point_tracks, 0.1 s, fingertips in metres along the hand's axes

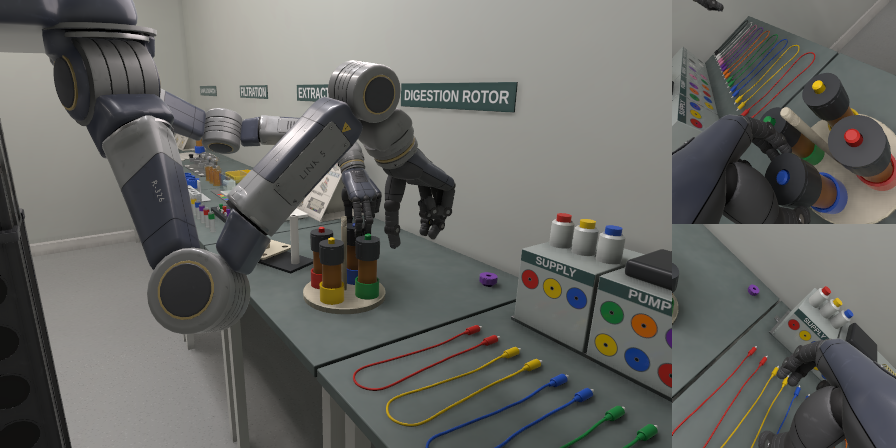R 114 14 687, 1 96 29, 78 -19 59, 57, tips 15 10 124, 24 83 125, 6 83 125, -10 40 66, -21 39 60. L 46 11 1074, 1 96 29, -34 -27 90, 56, tips 16 -11 124, 24 -82 125, 6 -82 125, -9 -40 58, -21 -40 53. Base. Camera 1245, -1 -96 -29
0: (414.9, 152.2, 0.652)
1: (393.3, 238.0, 0.664)
2: (428.7, 227.5, 0.710)
3 thumb: (0.015, 0.010, 0.124)
4 index: (0.024, 0.083, 0.125)
5 middle: (0.006, 0.083, 0.125)
6 ring: (-0.010, 0.040, 0.066)
7 little: (-0.021, 0.039, 0.060)
10: (355.0, 177.0, 1.040)
11: (348.7, 223.3, 1.109)
12: (361.0, 232.3, 1.040)
13 thumb: (0.016, -0.011, 0.124)
14 index: (0.024, -0.082, 0.125)
15 middle: (0.006, -0.082, 0.125)
16 ring: (-0.009, -0.040, 0.058)
17 little: (-0.021, -0.040, 0.053)
base: (0.000, 0.000, 0.000)

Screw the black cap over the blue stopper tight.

0: (414.9, 152.4, 0.652)
1: (393.5, 238.2, 0.665)
2: (428.7, 227.7, 0.710)
3 thumb: (0.014, 0.011, 0.124)
10: (355.2, 177.4, 1.040)
11: (345.6, 223.8, 1.107)
12: (364.0, 232.3, 1.044)
13 thumb: (0.016, -0.010, 0.124)
15 middle: (0.006, -0.083, 0.125)
16 ring: (-0.009, -0.039, 0.062)
17 little: (-0.021, -0.039, 0.059)
